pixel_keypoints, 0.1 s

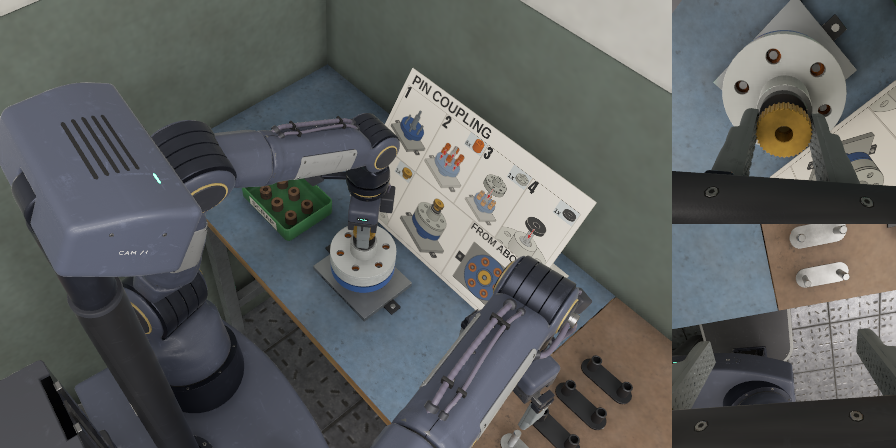R 209 209 910, 0 59 80, 57 66 -49, 110. L 50 12 1209, 0 60 80, 15 -79 59, 38. Base. Camera 1133, 0 -59 -80

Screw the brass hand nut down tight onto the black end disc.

R676673500625680500692795500 L530442500535495495520520505 B500500500
